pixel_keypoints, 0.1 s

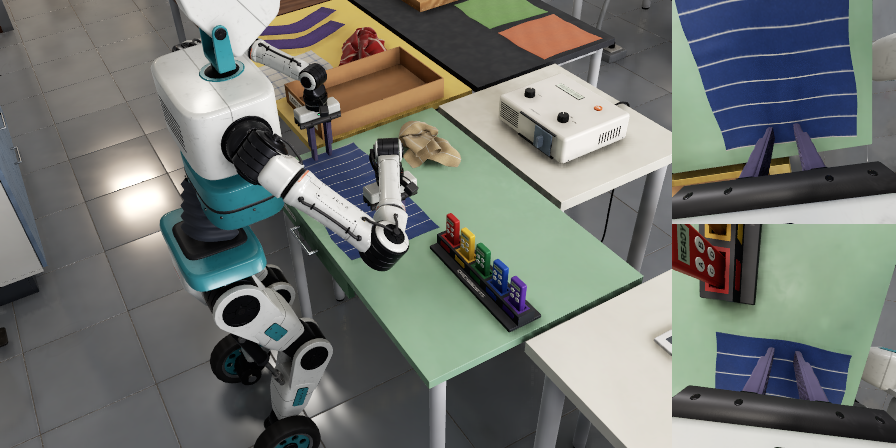R 146 24 1860, 9 76 64, -89 34 -29, 36. L -42 -214 2162, 8 76 65, -89 34 -29, 36. Base. Camera 1999, -9 -76 -65

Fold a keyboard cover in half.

R553463504564511504545522504 L481348503478401503493393503 B500500500
